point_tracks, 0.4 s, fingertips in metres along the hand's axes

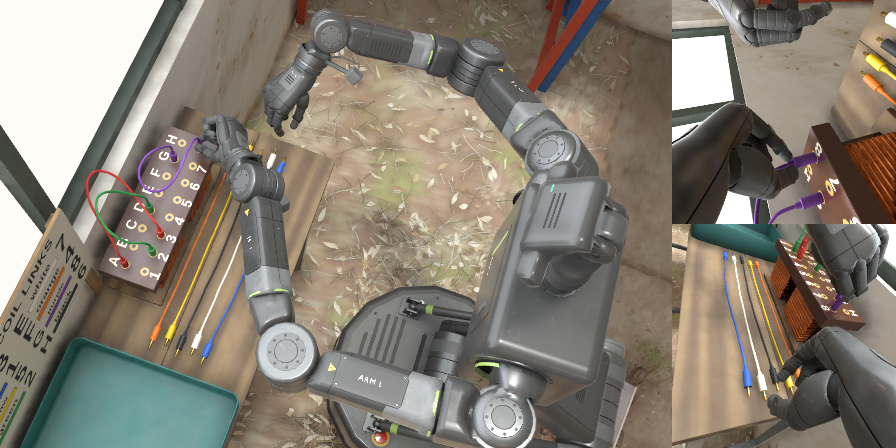R -100 -198 1573, -8 56 82, -77 49 -41, 8, tips 15 31 124, 15 63 126, 7 43 74, -10 41 66, -21 39 59. L -255 -155 1467, -82 -3 58, -28 89 -36, 0, tips 15 -37 124, 16 -58 125, 7 -44 73, -10 -40 65, -22 -40 57. Base. Camera 1509, 10 -34 -94
0: (288.3, 85.0, 1.474)
1: (291.8, 123.6, 1.579)
2: (281.1, 129.5, 1.567)
3 thumb: (0.015, 0.031, 0.124)
4 index: (0.015, 0.063, 0.126)
5 middle: (0.007, 0.043, 0.074)
6 ring: (-0.010, 0.041, 0.066)
7 little: (-0.021, 0.039, 0.059)
10: (249.0, 139.6, 1.397)
11: (200.1, 146.3, 1.463)
12: (203.7, 137.4, 1.470)
13 thumb: (0.015, -0.037, 0.124)
14 index: (0.016, -0.058, 0.125)
15 middle: (0.007, -0.044, 0.073)
16 ring: (-0.010, -0.040, 0.065)
17 little: (-0.022, -0.040, 0.057)
base: (0.000, 0.000, 0.000)

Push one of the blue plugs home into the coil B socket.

0: (287.7, 88.9, 1.471)
1: (290.5, 127.7, 1.575)
2: (280.7, 132.9, 1.565)
3 thumb: (0.015, 0.033, 0.124)
4 index: (0.015, 0.060, 0.125)
5 middle: (0.006, 0.043, 0.074)
10: (271.9, 148.1, 1.355)
11: (219.1, 159.4, 1.419)
12: (225.4, 140.4, 1.431)
13 thumb: (0.015, -0.020, 0.124)
14 index: (0.015, -0.074, 0.126)
15 middle: (0.007, -0.043, 0.074)
16 ring: (-0.010, -0.040, 0.066)
17 little: (-0.022, -0.040, 0.059)
base: (0.000, 0.000, -0.001)
